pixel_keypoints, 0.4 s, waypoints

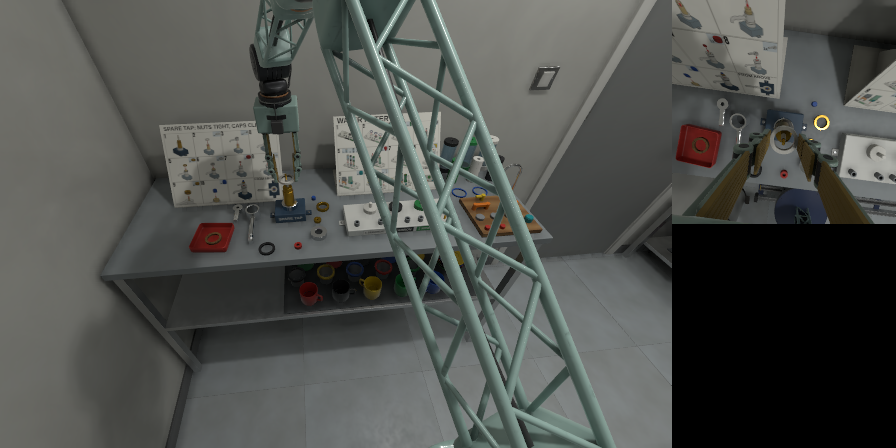R -168 -168 978, 0 73 68, 99 -7 7, 52. Camera 737, 0 -72 -69

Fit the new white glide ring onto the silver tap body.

R446382512440431512459429511
